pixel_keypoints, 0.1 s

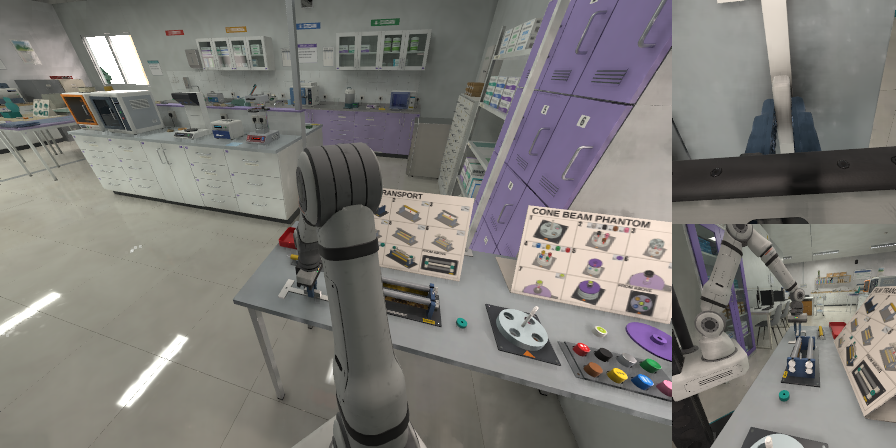R -79 226 774, 0 83 55, -28 53 -80, 13. Base. Camera 638, 0 -83 -55

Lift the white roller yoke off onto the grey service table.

R473560500478591507473606493 B500500500
